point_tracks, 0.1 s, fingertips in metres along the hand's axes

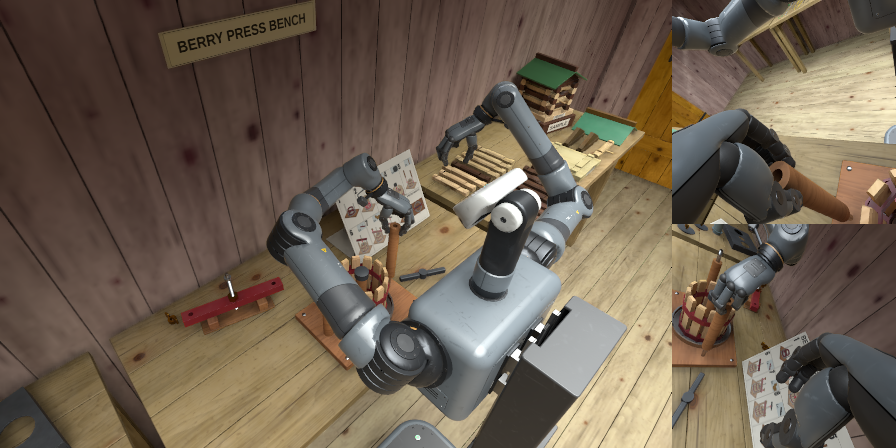R 368 -198 1217, 2 76 65, -100 4 -2, 47, tips 17 15 124, 26 79 125, 6 78 124, -13 40 66. L 173 16 1159, 1 77 64, -100 -3 5, 22, tips 17 -25 123, 25 -64 125, 6 -65 124, -13 -42 57. Base. Camera 1057, -1 -75 -66
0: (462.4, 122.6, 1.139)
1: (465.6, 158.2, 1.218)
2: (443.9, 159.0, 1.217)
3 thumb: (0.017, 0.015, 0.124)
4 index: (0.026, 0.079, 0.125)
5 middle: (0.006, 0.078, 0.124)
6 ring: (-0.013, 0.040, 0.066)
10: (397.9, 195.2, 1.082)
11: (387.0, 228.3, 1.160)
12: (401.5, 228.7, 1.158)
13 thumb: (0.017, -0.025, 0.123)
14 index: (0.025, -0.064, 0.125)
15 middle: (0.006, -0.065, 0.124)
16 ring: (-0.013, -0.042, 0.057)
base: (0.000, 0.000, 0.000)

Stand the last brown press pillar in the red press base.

0: (462.5, 122.6, 1.139)
1: (465.7, 158.2, 1.218)
2: (444.0, 159.0, 1.217)
10: (396.8, 204.5, 1.103)
11: (388.6, 236.4, 1.181)
12: (398.0, 236.7, 1.180)
13 thumb: (0.018, -0.041, 0.120)
14 index: (0.024, -0.056, 0.123)
15 middle: (0.006, -0.058, 0.122)
16 ring: (-0.013, -0.041, 0.057)
